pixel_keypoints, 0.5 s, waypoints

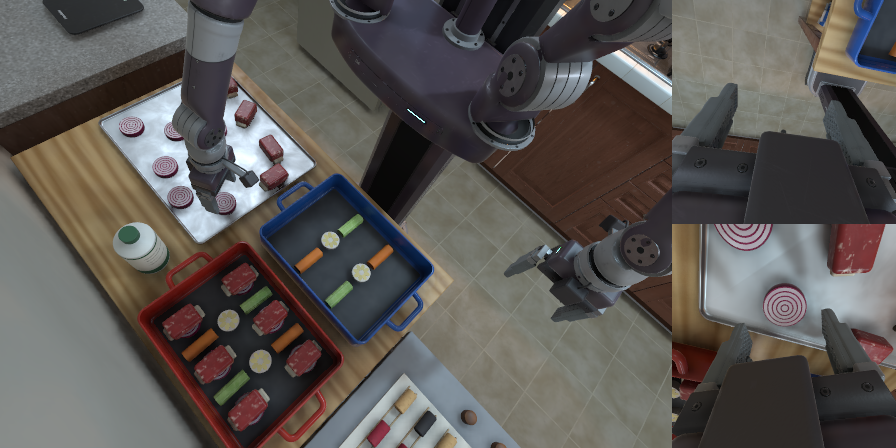R -255 -71 773, -14 41 90, 29 -85 43, 76. L 350 117 610, -15 41 90, -68 -70 21, 94. Base. Camera 774, 15 -41 -90

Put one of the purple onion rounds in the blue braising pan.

R379424565378491557396440555 L754569501 B500500500
